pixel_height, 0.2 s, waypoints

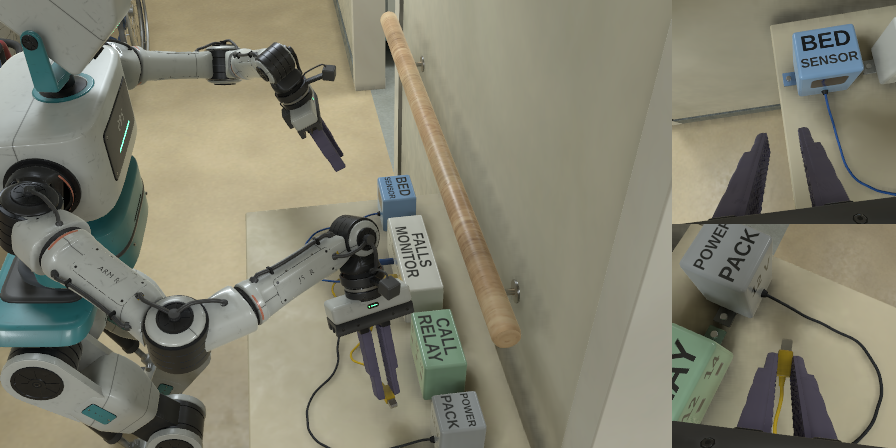R 37 972 754, 16 90 -41, -93 0 -37, 15. L -38 906 1304, 42 91 4, 10 0 -99, 32. Base. Camera 1026, -3 64 77, 100 4 0

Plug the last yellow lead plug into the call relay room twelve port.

R383379067500481501485 L336158121 B500500500
